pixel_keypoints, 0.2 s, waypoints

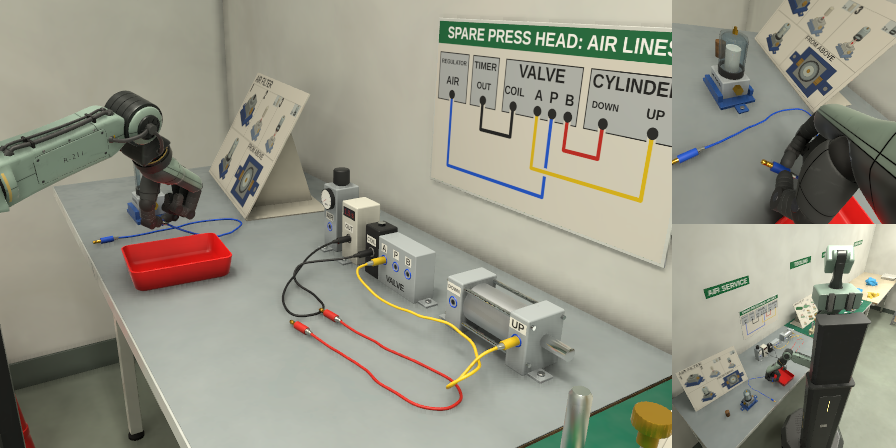R -325 6 1164, -22 90 38, 47 -24 85, 0, tips 22 43 127, 25 66 130, 8 54 76, -13 51 68. Base. Camera 455, 0 -94 -34

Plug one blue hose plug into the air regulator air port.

R352414487338503496350499496t503518490i503483490m500499501r500499500 B500500500
